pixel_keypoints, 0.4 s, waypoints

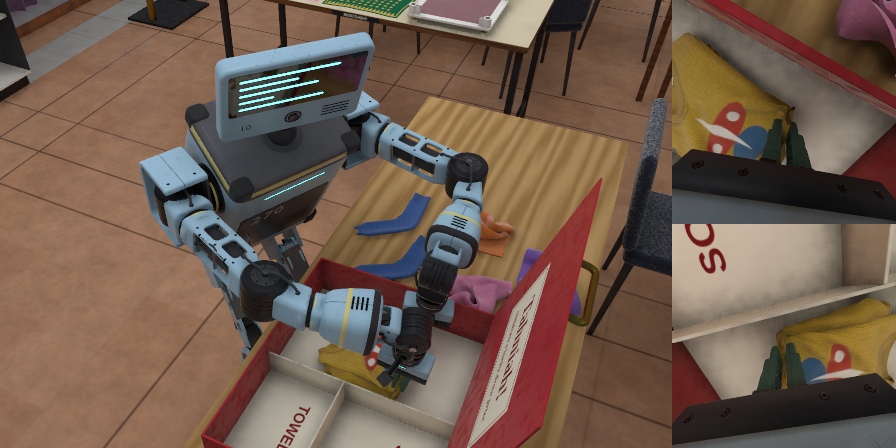R 140 352 1401, -7 69 72, -90 -35 25, 8. L 197 263 1500, -11 73 67, 98 20 -7, 8. Base. Camera 2056, 0 -74 -67

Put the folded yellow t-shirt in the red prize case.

R575700501571746501562739500 L596620502591671502582669501 B500500500
